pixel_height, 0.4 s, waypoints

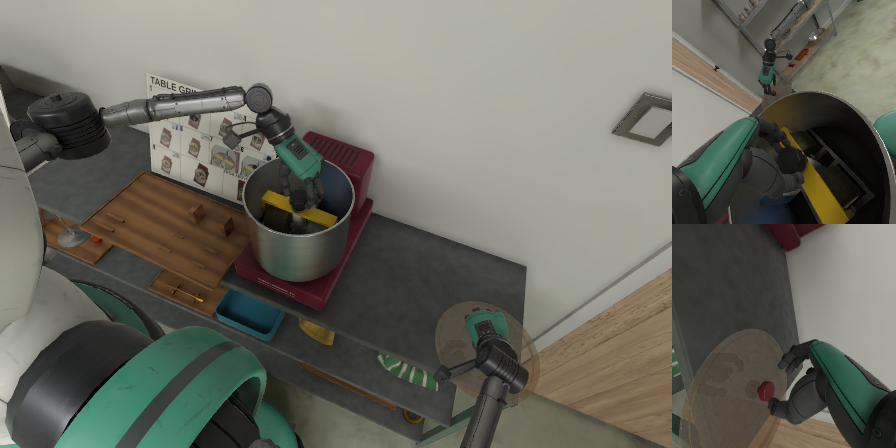R 392 754 290, 52 85 7, -14 0 99, 46, tips 15 16 124, 24 77 125, 6 77 125, -10 41 66, -21 39 59. L -34 582 537, 2 100 2, -83 0 56, 42, tips 22 -16 125, 23 -74 125, 5 -72 125, -10 -43 56, -22 -42 51. Base. Camera 833, 6 78 62, 100 -8 0

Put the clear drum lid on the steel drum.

R485340067500500500501t500500500i499500500m500500500r500500500l500500499 L299189268500499500516t496506500i500491500m501488500r500502506l500501503 B500500500
